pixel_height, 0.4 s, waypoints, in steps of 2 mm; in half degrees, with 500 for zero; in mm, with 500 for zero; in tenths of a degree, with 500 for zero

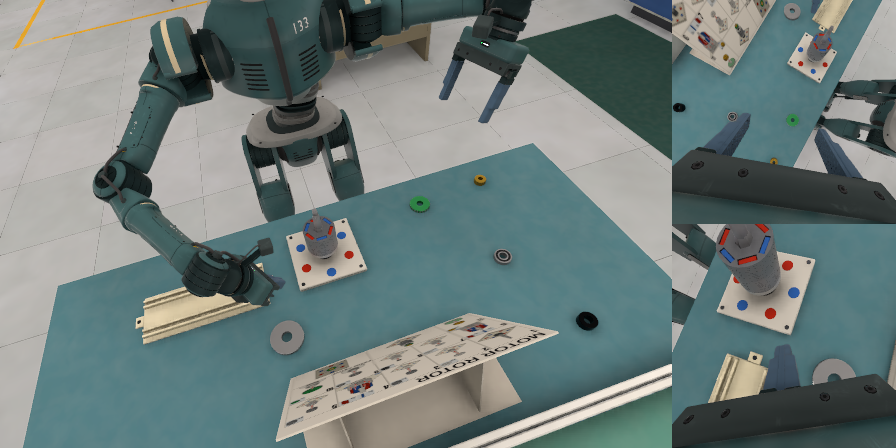R -204 687 377, 35 87 36, 73 -1 -69, 0. L 199 431 598, -34 91 -24, -57 1 82, 90. Base. Camera 1591, -9 79 61, 99 11 0

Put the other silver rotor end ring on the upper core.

R278283452500500500500 L465105579500500500500 B555541501
